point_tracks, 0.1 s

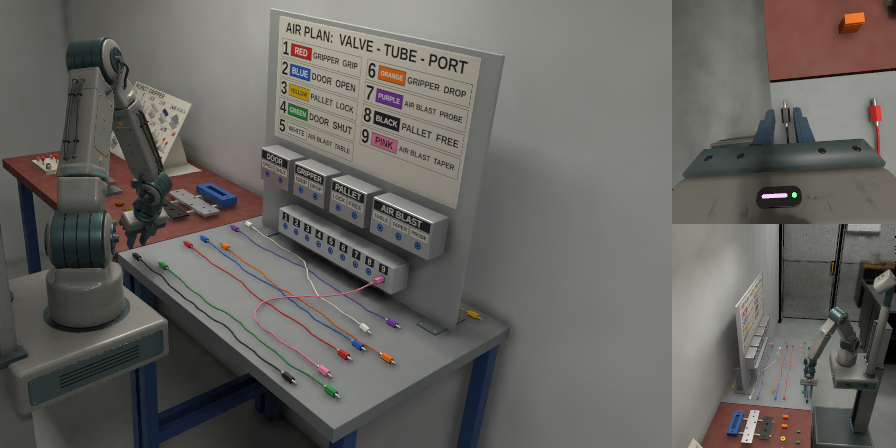R -541 49 1743, -41 62 67, 74 -21 64, 26. Base. Camera 1686, 8 -91 -40
0: (144.8, 213.0, 1.663)
1: (127.7, 243.0, 1.729)
2: (143.5, 239.1, 1.758)
base: (0.000, 0.000, 0.000)

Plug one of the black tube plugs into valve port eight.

0: (145.3, 214.8, 1.665)
1: (128.2, 244.6, 1.731)
2: (143.9, 240.8, 1.760)
